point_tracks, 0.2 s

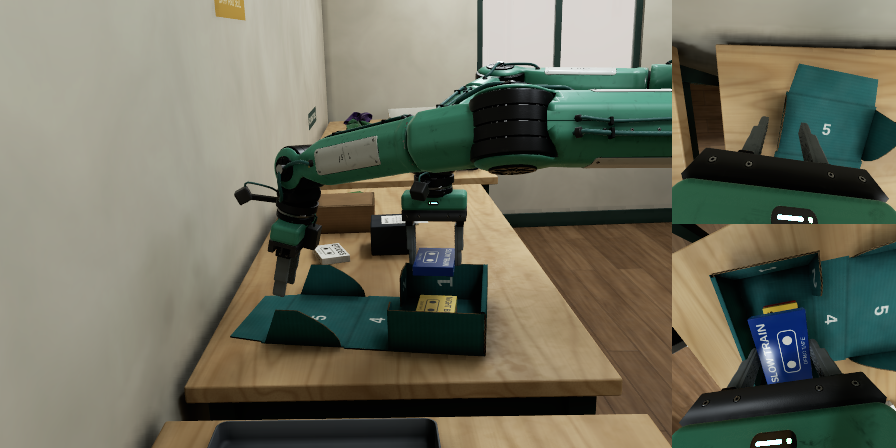R 179 60 1200, 6 96 26, -97 -1 23, 70. L -88 100 1147, -17 92 35, 23 -31 92, 45. Base. Camera 1316, -5 -96 -26
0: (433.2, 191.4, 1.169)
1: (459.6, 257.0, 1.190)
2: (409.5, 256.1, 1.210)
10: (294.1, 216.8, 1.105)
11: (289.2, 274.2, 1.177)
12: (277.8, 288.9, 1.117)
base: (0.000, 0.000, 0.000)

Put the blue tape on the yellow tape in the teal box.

0: (433.4, 209.2, 1.177)
1: (458.0, 273.9, 1.199)
2: (411.6, 272.9, 1.219)
10: (294.1, 216.6, 1.105)
11: (289.2, 274.0, 1.177)
12: (277.8, 288.7, 1.117)
